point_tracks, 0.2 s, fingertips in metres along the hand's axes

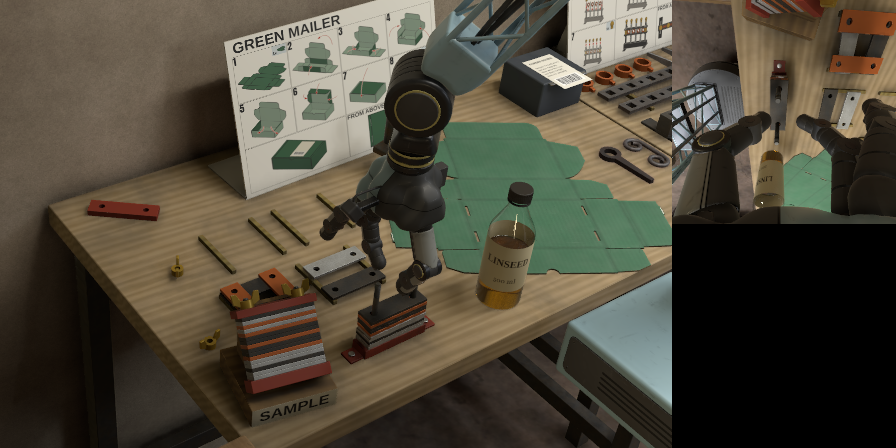R 76 60 1439, -9 78 62, -59 -55 60, 34, tips 0 -29 175, 30 107 170, 0 27 177, -30 107 170. Base. Camera 1030, 8 -80 -60
0: (403.0, 196.7, 1.364)
1: (403.7, 278.4, 1.423)
2: (379.1, 255.9, 1.455)
3 thumb: (0.000, -0.029, 0.175)
4 index: (0.030, 0.107, 0.170)
5 middle: (0.000, 0.027, 0.177)
6 ring: (-0.030, 0.107, 0.170)
base: (0.000, 0.000, 0.000)

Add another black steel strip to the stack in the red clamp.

0: (389.3, 176.1, 1.392)
1: (391.6, 258.0, 1.449)
2: (366.7, 235.8, 1.482)
3 thumb: (0.000, -0.031, 0.176)
4 index: (0.030, 0.122, 0.159)
5 middle: (0.000, 0.028, 0.178)
6 ring: (-0.030, 0.121, 0.160)
